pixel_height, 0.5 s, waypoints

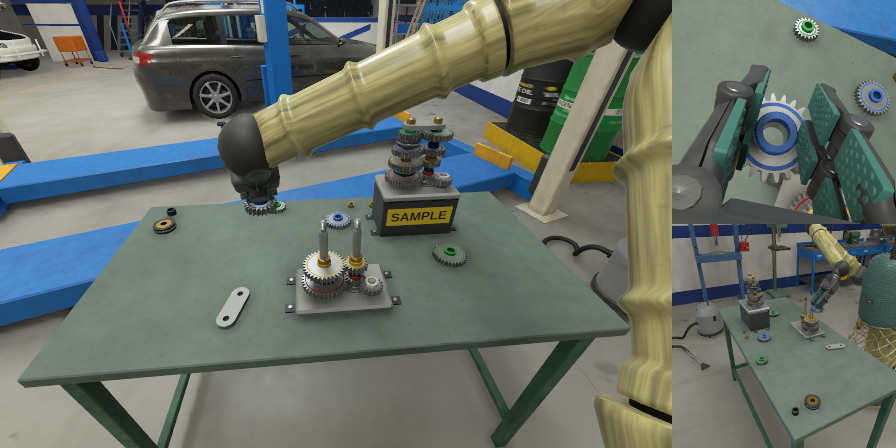R -168 312 573, -20 67 71, 96 1 27, 32. Base. Head -11 35. Camera 584, 0 58 82, 100 0 0

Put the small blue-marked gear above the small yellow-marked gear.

R350193283500519500490 B500500500
